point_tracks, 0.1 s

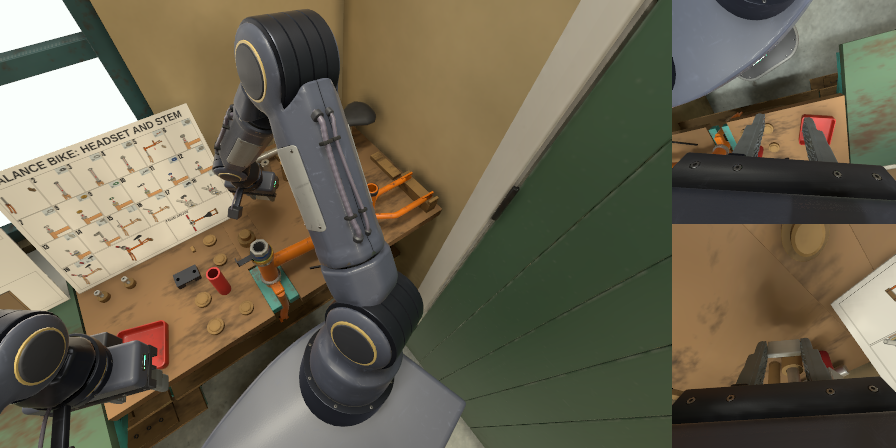R -191 -74 839, 4 23 97, -99 -11 6, 39. L -268 225 440, 0 55 84, -96 22 -14, 45. Base. Camera 1512, 0 -55 -84
0: (248.1, 177.9, 0.722)
1: (272.9, 195.8, 0.837)
2: (250.9, 193.5, 0.841)
10: (81.0, 373.6, 0.340)
11: (113.6, 394.5, 0.436)
12: (163.8, 380.5, 0.445)
base: (0.000, 0.000, 0.000)

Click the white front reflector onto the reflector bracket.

0: (237.5, 180.0, 0.662)
1: (265.8, 200.5, 0.774)
2: (247.3, 196.0, 0.782)
10: (80.6, 374.0, 0.340)
11: (113.4, 394.7, 0.435)
12: (163.6, 380.6, 0.445)
